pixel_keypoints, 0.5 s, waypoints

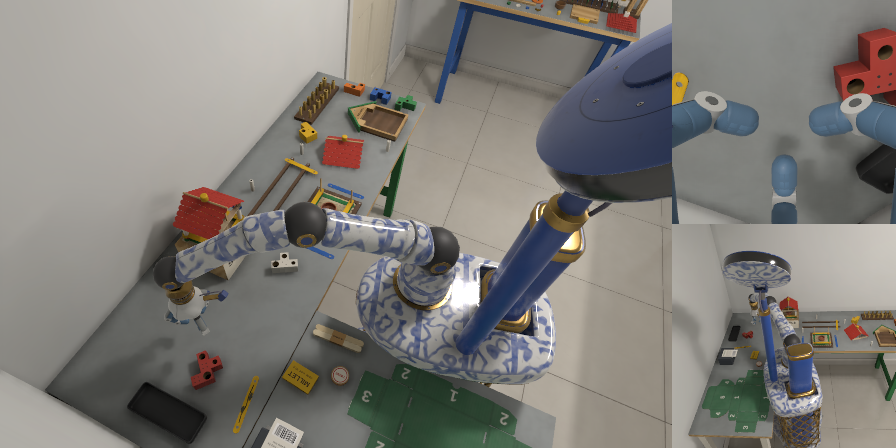R -376 261 1132, -3 61 80, -33 74 -58, 36, tips 0 -26 132, 22 13 133, -22 13 132. Base. Camera 1183, 3 -60 -80

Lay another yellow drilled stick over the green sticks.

R350612500367627502355658498t500500500i500500500m500500500 B505458500
